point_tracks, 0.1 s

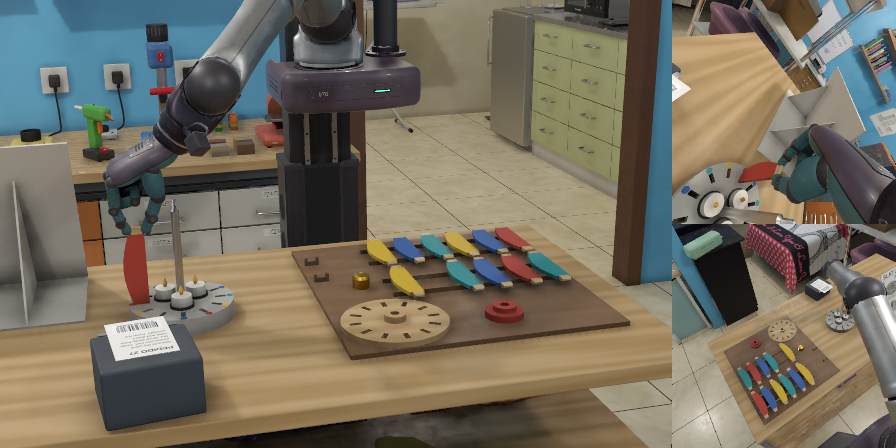R -290 2 1376, -6 86 50, -98 4 -20, 5, tips 15 32 124, 16 59 126, 6 45 64, -10 42 57, -22 42 52. Base. Camera 561, -3 -95 -30
0: (130.2, 149.7, 1.315)
1: (142.6, 224.1, 1.378)
2: (125.2, 224.8, 1.373)
3: (0.015, 0.032, 0.124)
4: (0.016, 0.059, 0.126)
5: (0.006, 0.045, 0.064)
6: (-0.010, 0.042, 0.057)
7: (-0.022, 0.042, 0.052)
base: (0.000, 0.000, 0.000)

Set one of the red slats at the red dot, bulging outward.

0: (130.5, 149.6, 1.316)
1: (141.4, 224.0, 1.378)
2: (127.2, 224.6, 1.374)
3: (0.015, 0.036, 0.123)
4: (0.016, 0.055, 0.125)
5: (0.006, 0.044, 0.065)
6: (-0.010, 0.043, 0.057)
7: (-0.021, 0.042, 0.052)
